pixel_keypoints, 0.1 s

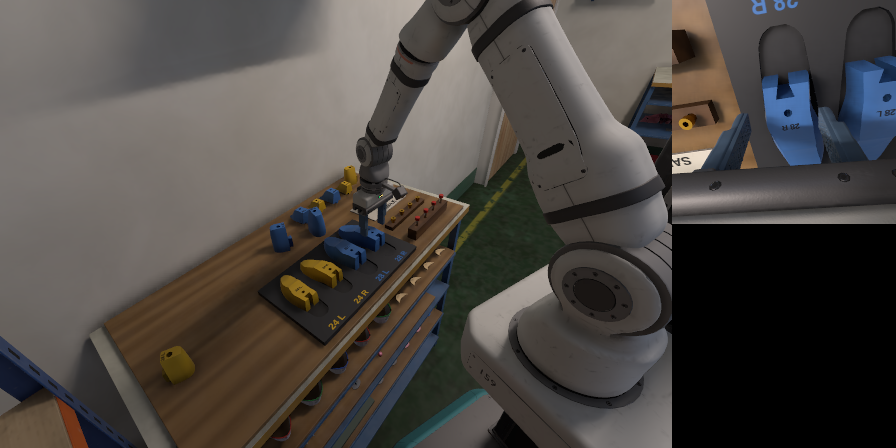R 103 5 846, 6 80 60, -71 45 -54, 63. Base. Camera 589, -8 -81 -58

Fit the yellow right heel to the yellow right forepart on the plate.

R534425526542471527522489530 B500500500
